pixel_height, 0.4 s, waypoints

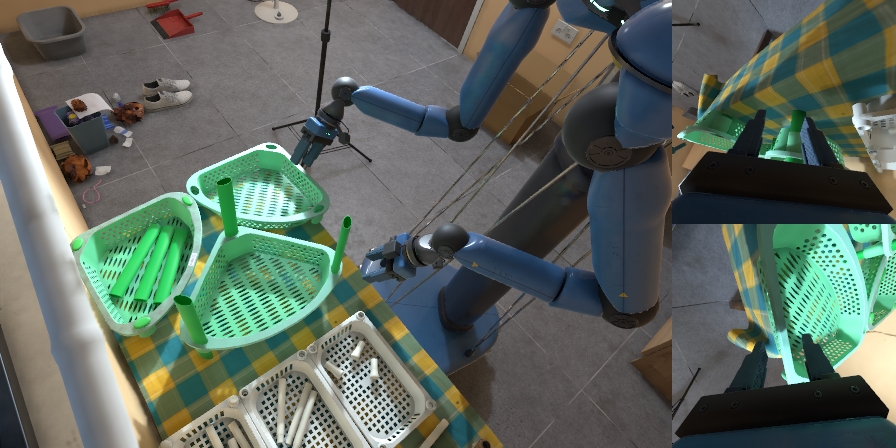R 8 838 813, -45 80 -40, -60 -60 -52, 50. L 192 843 483, -57 81 14, -17 4 -98, 50. Base. Camera 922, 10 81 58, 99 -13 0

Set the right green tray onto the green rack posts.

R294171051500500501500 L370266079
